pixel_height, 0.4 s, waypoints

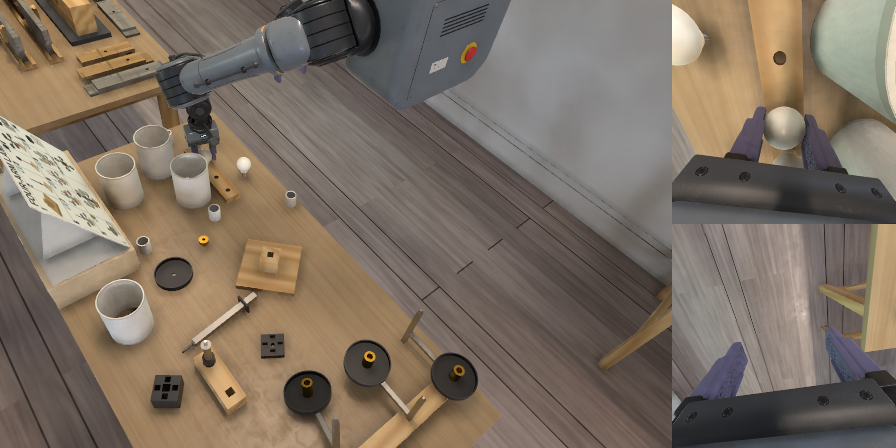R -37 945 1404, 0 100 0, -77 0 -64, 94. L -284 1087 1113, 1 100 0, -91 1 -41, 43. Base. Camera 1145, 10 77 63, 99 -12 0

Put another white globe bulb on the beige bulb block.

R289072200 L204156057500500500520 B500500500
